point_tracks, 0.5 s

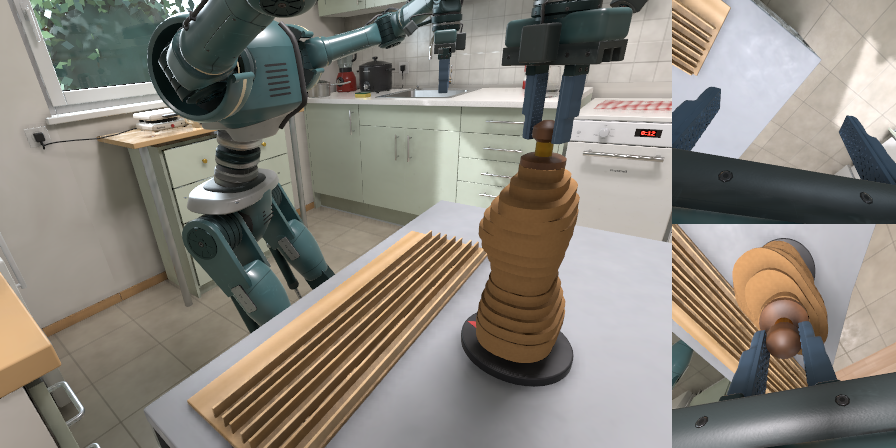R 250 -111 443, 7 91 41, 46 34 -82, 28. L 267 -343 921, 8 91 41, 28 -42 86, 110. Base. Camera 433, -8 -91 -41
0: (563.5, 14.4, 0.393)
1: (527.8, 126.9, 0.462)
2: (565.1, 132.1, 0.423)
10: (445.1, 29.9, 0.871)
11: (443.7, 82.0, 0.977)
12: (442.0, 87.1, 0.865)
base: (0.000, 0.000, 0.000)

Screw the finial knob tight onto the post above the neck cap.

0: (563.0, 15.5, 0.395)
1: (528.6, 125.8, 0.473)
2: (564.1, 134.8, 0.416)
10: (445.2, 30.0, 0.872)
11: (443.7, 82.1, 0.977)
12: (442.1, 87.1, 0.865)
